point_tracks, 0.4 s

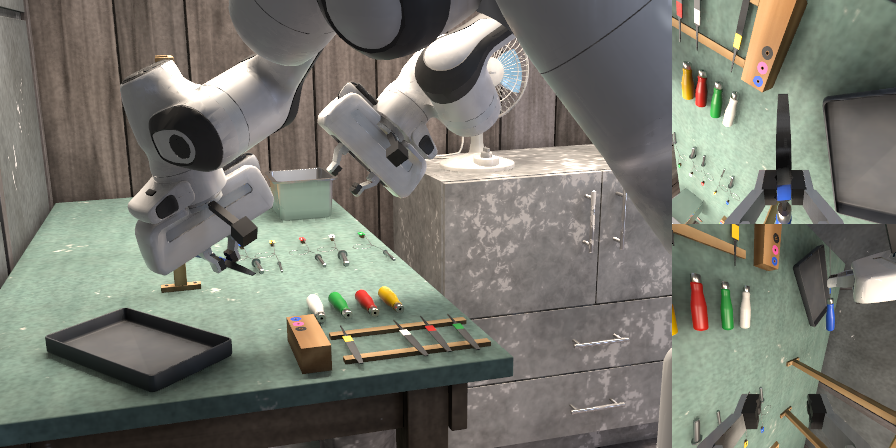R 17 -75 1220, -63 77 -8, -68 -60 -41, 39. L -157 49 1063, 28 85 45, -72 50 -48, 11. Camera 424, -3 -97 -24
0: (392.2, 120.5, 1.230)
1: (357.9, 188.1, 1.232)
2: (333.4, 165.3, 1.208)
10: (192.1, 183.4, 1.009)
11: (214.7, 263.1, 1.055)
12: (232.1, 251.7, 1.070)

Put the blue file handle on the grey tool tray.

0: (392.0, 120.4, 1.229)
1: (357.7, 188.0, 1.232)
2: (333.2, 165.2, 1.208)
10: (155.0, 189.3, 0.995)
11: (163.9, 274.8, 1.030)
12: (175.7, 269.6, 1.043)
